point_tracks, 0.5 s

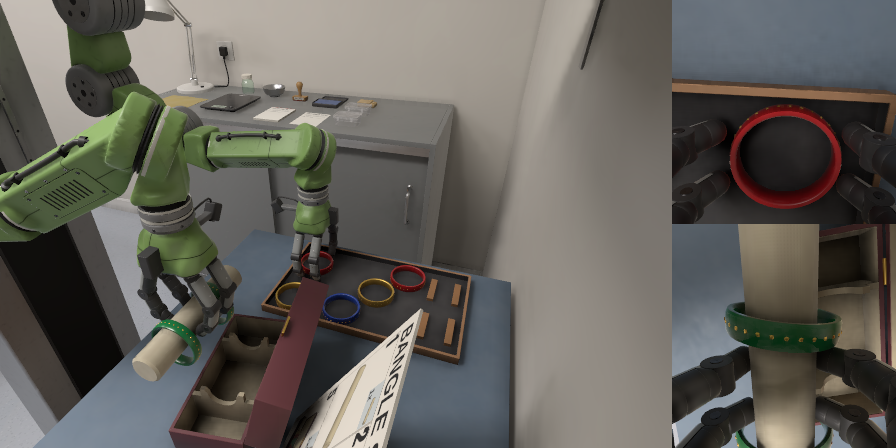R -196 124 553, 1 85 52, 94 17 -28, 32, tips 18 -24 146, 18 24 145, -18 24 145, -18 -24 145. L -41 78 855, 2 85 53, 33 -51 80, 71, tips 19 43 147, 18 -44 146, -18 -44 146, -18 43 147. Base. Camera 536, -1 -85 -53
0: (174.2, 241.0, 0.491)
1: (177.2, 308.6, 0.561)
2: (209.2, 317.3, 0.546)
3: (0.018, -0.024, 0.146)
4: (0.018, 0.024, 0.145)
5: (-0.018, 0.024, 0.145)
6: (-0.018, -0.024, 0.145)
10: (313.2, 211.1, 0.791)
11: (323.2, 247.8, 0.891)
12: (307.6, 272.5, 0.818)
13: (0.019, 0.043, 0.147)
14: (0.018, -0.044, 0.146)
15: (-0.018, -0.044, 0.146)
16: (-0.018, 0.043, 0.147)
base: (0.000, 0.000, 0.000)

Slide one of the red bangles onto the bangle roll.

0: (174.2, 240.8, 0.490)
1: (181.6, 309.6, 0.559)
2: (204.7, 315.9, 0.548)
3: (0.018, 0.005, 0.133)
4: (0.018, -0.019, 0.121)
5: (-0.018, -0.019, 0.120)
6: (-0.018, 0.016, 0.125)
10: (313.1, 211.4, 0.791)
11: (322.2, 249.5, 0.886)
12: (308.6, 270.9, 0.824)
13: (0.018, 0.038, 0.147)
14: (0.018, -0.039, 0.146)
15: (-0.018, -0.039, 0.146)
16: (-0.018, 0.038, 0.147)
